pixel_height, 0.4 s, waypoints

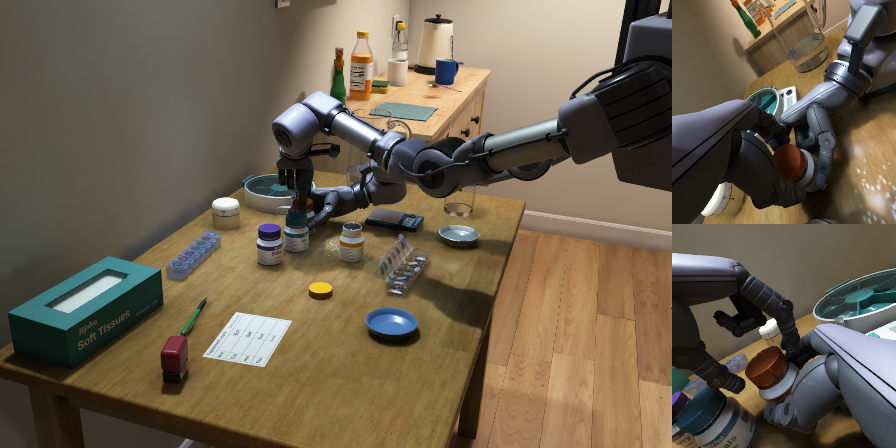R -60 607 1461, -60 42 -68, -75 0 66, 41, tips 15 16 124, 23 71 125, 5 74 125, -12 43 55, -28 40 50. L -56 560 1460, 0 100 0, 2 0 -100, 53, tips 15 -13 125, 24 -81 126, 5 -81 126, -11 -40 66, -27 -38 59. Base. Camera 640, 1 39 92, 100 -3 0

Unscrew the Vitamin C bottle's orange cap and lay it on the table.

R300220033500500500486t506539488i498480494m500481493r500500500l500499501 L301201080500500500496t500497500i500503500m500504500r500500500 B500500500
